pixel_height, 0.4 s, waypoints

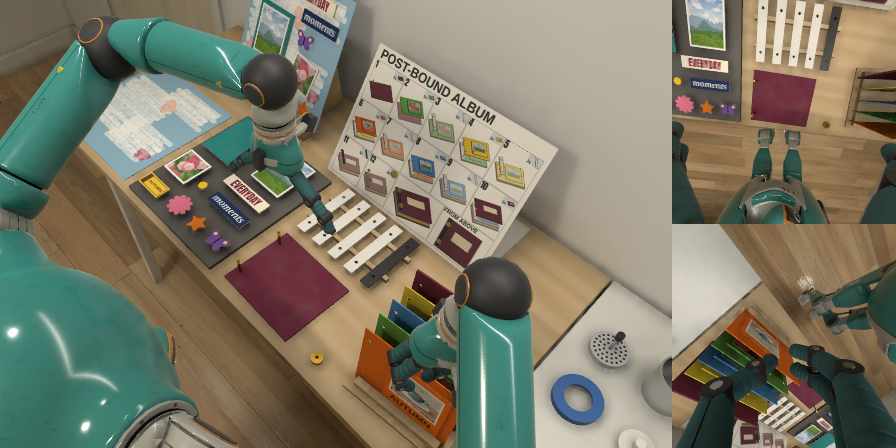R 114 722 313, -19 98 6, -97 -18 -15, 12, tips 0 -15 146, 12 14 146, -12 14 146. L -82 708 604, 0 100 0, 74 0 -67, 126, tips 0 102 126, 12 -102 129, -12 -102 129. Base. Camera 963, 0 79 62, 100 -1 0

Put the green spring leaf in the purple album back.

R441350259509445500501i500500500m500500500 L281198255t500501499i500500500m500500500
